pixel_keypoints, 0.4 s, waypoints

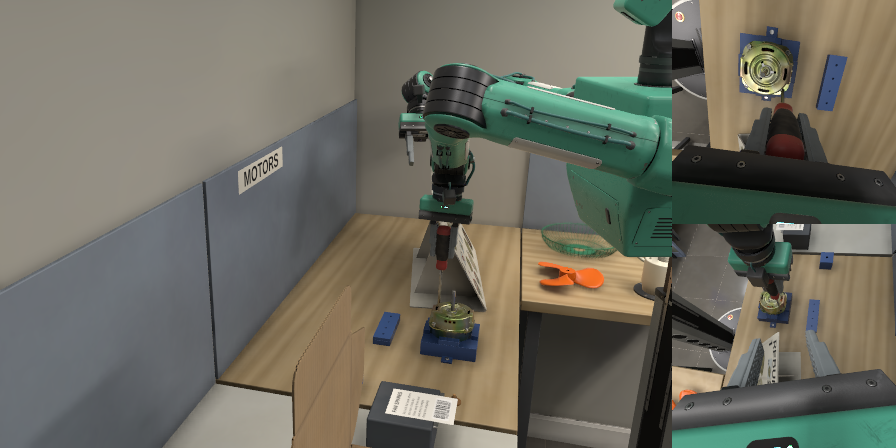R 214 -156 1536, 0 92 -40, -100 -1 -1, 50. L 237 61 1407, -4 97 25, -95 -12 29, 29. Base. Camera 1563, 0 -95 -32

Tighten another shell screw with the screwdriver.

R584342501600403501572403501 L611464497603538503607543500 B500499500
